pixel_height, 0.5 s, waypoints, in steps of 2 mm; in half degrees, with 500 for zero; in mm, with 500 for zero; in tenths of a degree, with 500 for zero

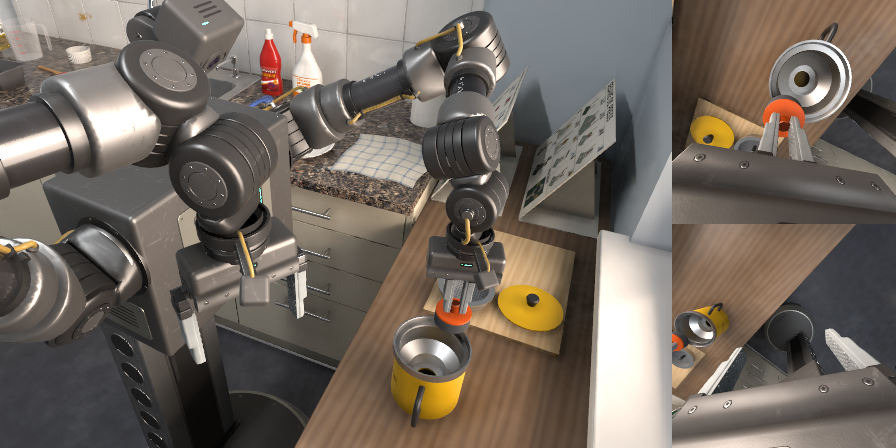R -93 431 383, 0 100 0, -84 0 -55, 110. L 202 600 584, 0 100 0, -99 0 15, 14. Base. Camera 1629, 1 60 80, 100 -1 0

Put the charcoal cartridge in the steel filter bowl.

R248325599 L440314515500500500486 B500500500
